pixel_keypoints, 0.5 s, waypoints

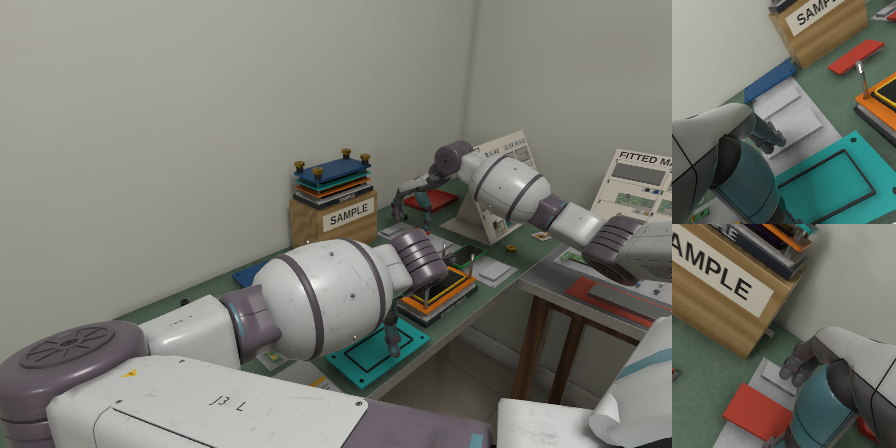R 237 -11 1254, 3 90 44, -66 -31 68, 81, tips 21 7 153, 33 108 154, 9 109 155. L 65 215 811, 2 90 44, 66 32 -68, 118, tips 22 11 153, 34 -126 155, 9 -127 155. Base. Camera 1466, -3 -90 -44

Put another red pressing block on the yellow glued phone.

R576449508585509512564496503t501508500i500491500m500491500 L532583500557685497507631502t500500501i500500500m500500500 B500500500
